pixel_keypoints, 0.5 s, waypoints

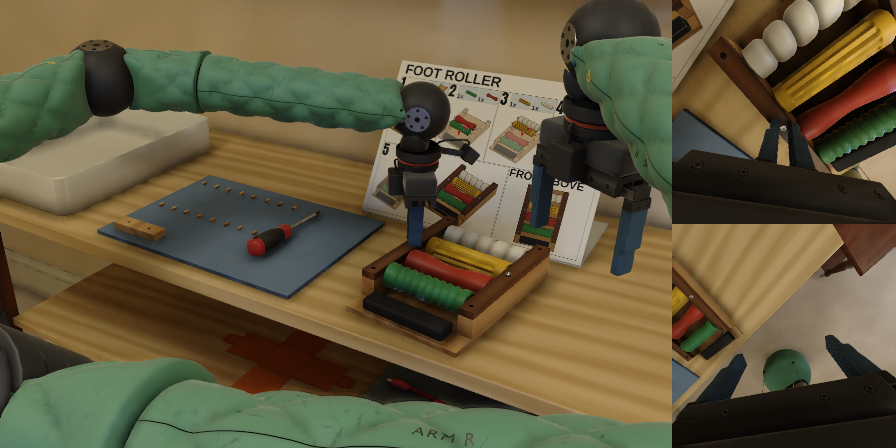R 259 15 790, 0 89 45, 47 39 -79, 110. L 126 18 1197, 0 90 44, 2 44 -90, 14. Base. Camera 611, 0 -90 -44

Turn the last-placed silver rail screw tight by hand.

R757360500 L580413500578520505576511495 B500500500
